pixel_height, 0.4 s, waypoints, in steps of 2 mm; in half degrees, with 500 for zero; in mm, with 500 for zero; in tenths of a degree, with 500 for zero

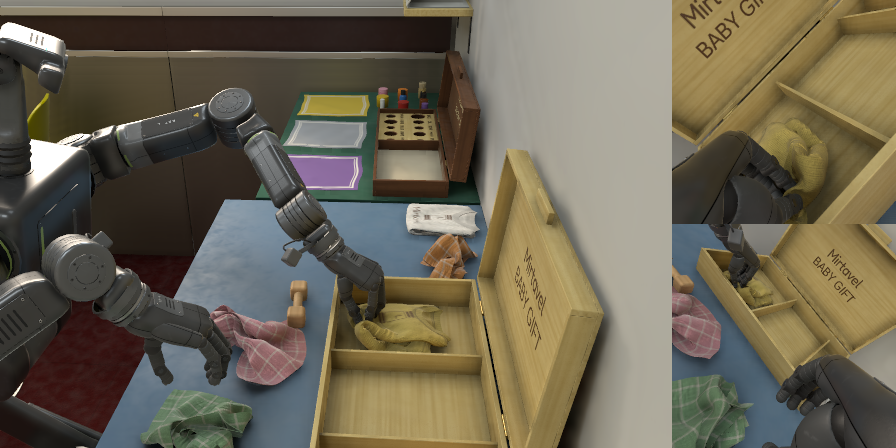R -207 589 691, 0 100 0, 95 0 31, 42, tips 15 18 124, 21 75 125, 4 75 125, -12 76 121, -28 78 109. L 42 718 984, 9 100 -3, -94 9 33, 0, tips 20 -40 124, 21 -56 127, 3 -49 125, -13 -48 122, -27 -50 109. Base. Camera 1561, -1 47 88, 100 1 0

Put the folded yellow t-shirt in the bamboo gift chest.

R188370486500499500500t500500500i500500500m500500500r500500500l500500500 L363317421501500501528t494516500i500488497m501482501r500482500l499482500 B500500500
